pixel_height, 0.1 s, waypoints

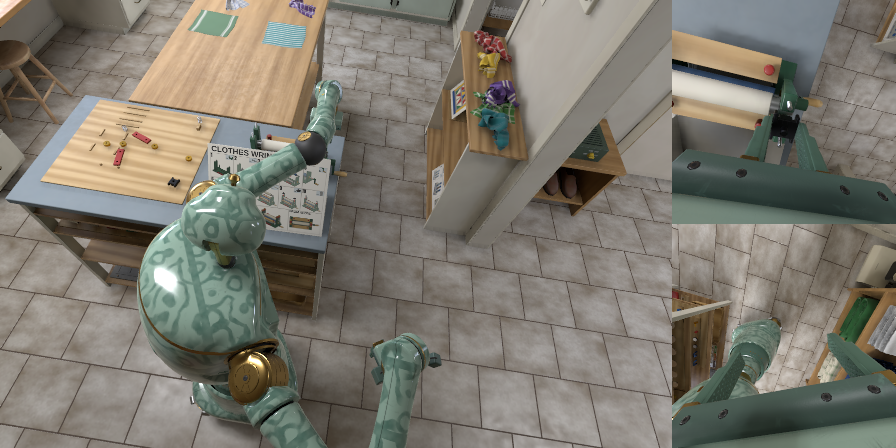R 200 946 176, 1 100 0, 37 0 -93, 110. L 46 1017 1033, 0 100 1, 99 0 -13, 31. Base. Camera 1219, 7 84 54, 100 -9 0

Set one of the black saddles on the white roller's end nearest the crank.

R384377273500500501500 L324137203499500499469 B500500500
